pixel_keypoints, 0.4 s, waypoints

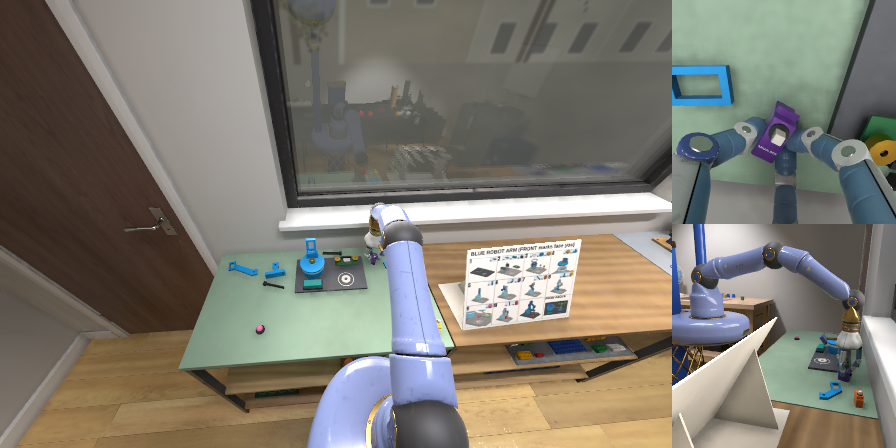R 165 144 1018, -1 75 66, -96 -19 21, 13, tips 0 -25 150, 7 6 146, -7 6 146. Base. Camera 1623, 0 -75 -66

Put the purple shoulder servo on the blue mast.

R532512467535540473531539469t500512496i493494496m506493496 B500500500
